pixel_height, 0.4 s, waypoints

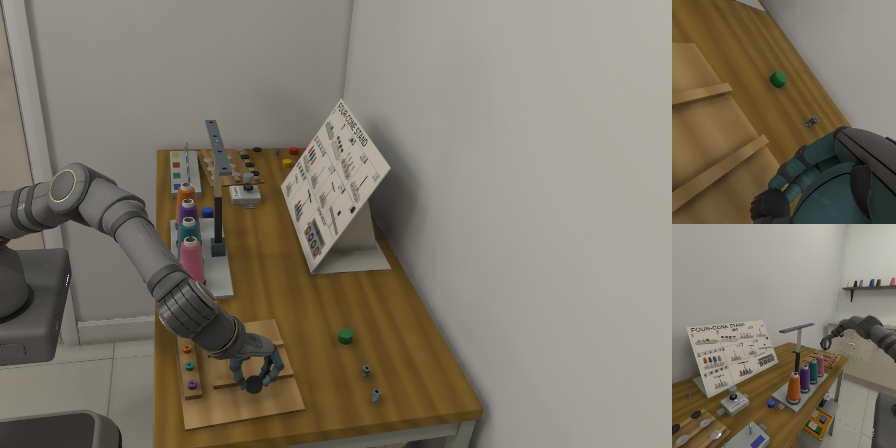R -64 723 708, 0 100 0, 87 0 49, 21, tips 12 22 105, 18 56 105, 3 57 105. Base. Camera 780, 5 51 86, 100 -10 0

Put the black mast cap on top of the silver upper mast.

R248308157500502500485t501509498i499494498m500498500 B500500500
